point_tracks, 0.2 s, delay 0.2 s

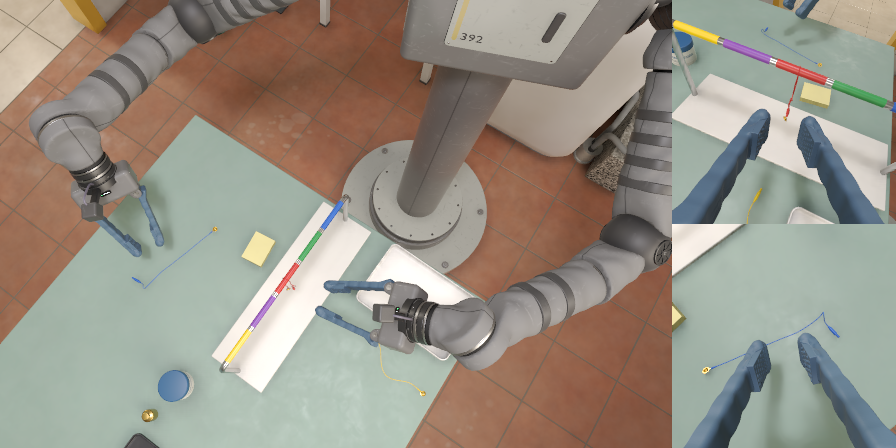R -356 34 932, 24 70 67, -89 43 -13, 28. L -9 129 839, -80 -9 59, 31 -91 27, 28. Camera 988, 0 -29 -96
0: (110.3, 193.6, 0.852)
1: (157.1, 235.6, 0.935)
2: (133.0, 246.7, 0.929)
10: (391.1, 313.7, 0.769)
11: (333.8, 285.9, 0.846)
12: (324.9, 312.9, 0.833)

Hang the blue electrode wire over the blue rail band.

0: (133.3, 202.9, 0.836)
1: (175.8, 227.2, 0.945)
2: (153.9, 241.5, 0.937)
10: (391.1, 313.6, 0.769)
11: (333.8, 285.9, 0.846)
12: (324.9, 312.8, 0.833)
